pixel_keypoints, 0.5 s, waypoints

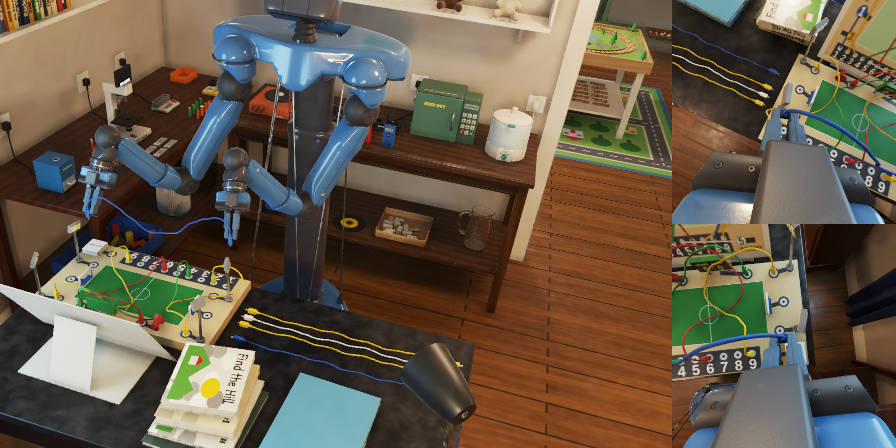R -744 -46 1953, -26 96 5, -96 -27 10, 12. L -306 32 1879, -5 99 -14, -100 -5 -2, 12. Base. Camera 1306, 8 -83 -55

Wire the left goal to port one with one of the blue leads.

R274434504269493502263491503 L374473457371537465378537467 B500500500
